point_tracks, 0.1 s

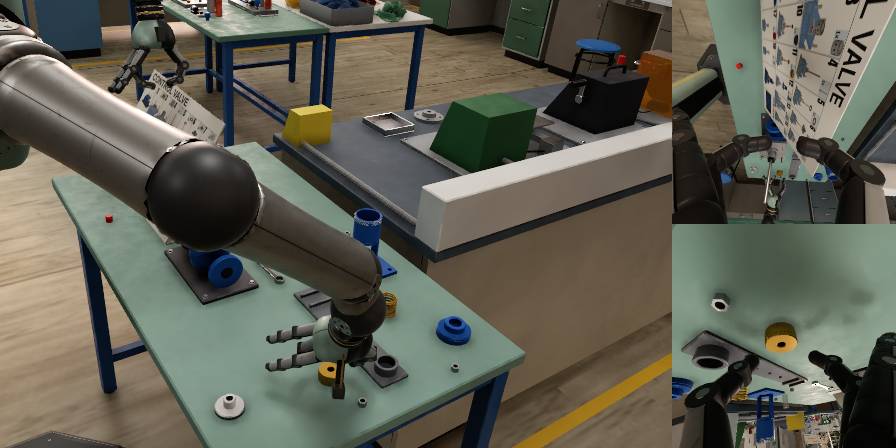R -7 227 1060, -16 48 86, -99 -10 -13, 57, tips 0 -38 145, 23 101 131, 0 36 146, -23 103 129. L -391 -305 1413, 7 95 31, 83 -23 52, 24, tips 0 22 129, 23 -102 130, 0 -20 131, -23 -102 130. Base. Camera 778, 7 -86 -50
0: (343.2, 334.4, 0.957)
1: (353.4, 359.5, 1.065)
2: (308.4, 356.2, 1.056)
3: (0.000, -0.038, 0.145)
4: (0.023, 0.101, 0.131)
5: (0.000, 0.036, 0.146)
6: (-0.023, 0.103, 0.129)
10: (152.0, 31.4, 1.376)
11: (170.1, 86.0, 1.424)
12: (150.9, 88.3, 1.401)
13: (0.000, 0.022, 0.129)
14: (0.023, -0.102, 0.130)
15: (0.000, -0.020, 0.131)
16: (-0.023, -0.102, 0.130)
base: (0.000, 0.000, 0.000)

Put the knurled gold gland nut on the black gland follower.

0: (342.7, 338.8, 0.962)
1: (352.9, 363.3, 1.070)
2: (308.0, 360.1, 1.060)
4: (0.023, 0.103, 0.129)
5: (0.000, 0.036, 0.147)
14: (0.023, -0.104, 0.129)
15: (0.000, -0.020, 0.130)
16: (-0.023, -0.104, 0.129)
